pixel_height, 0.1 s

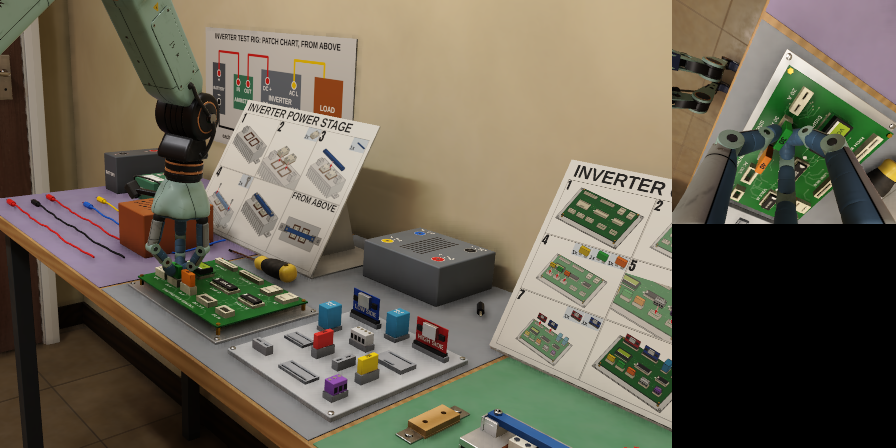R -240 403 1101, -8 100 -1, 74 7 67, 3, tips 0 -11 145, 4 8 143, -5 7 144. Base. Camera 451, 1 28 96, 100 -5 0

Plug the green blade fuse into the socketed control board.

R176274035500500500541t500533475i468476464m535475460 B500500500
